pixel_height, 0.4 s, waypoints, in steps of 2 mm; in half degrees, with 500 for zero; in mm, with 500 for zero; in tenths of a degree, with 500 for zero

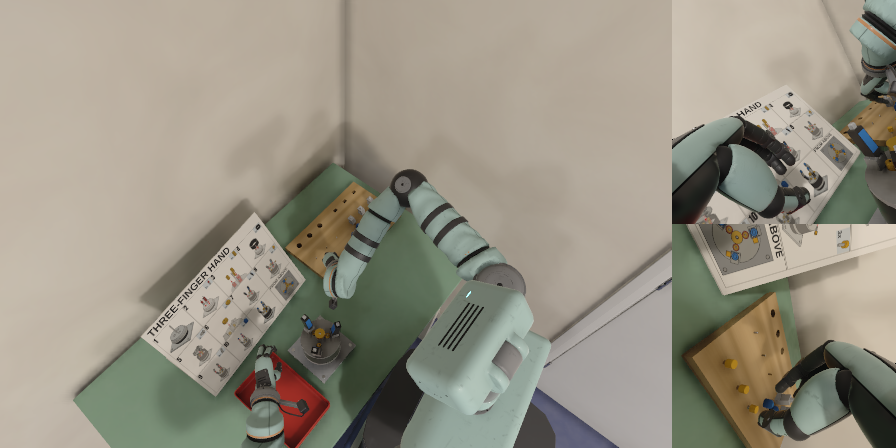R 2 1175 600, 46 80 38, -69 5 72, 13, tips 13 22 105, 13 57 106, 5 37 63. L -165 1104 305, 14 82 55, 41 46 -79, 24, tips 13 -21 104, 18 -58 105, 4 -58 105. Base. Camera 2086, -1 85 53, 100 1 0

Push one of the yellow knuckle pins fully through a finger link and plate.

R343255431506488502499t500500500i500500500m500500500 L275357491500500500499t500500500i500500501m500500500 B500500500
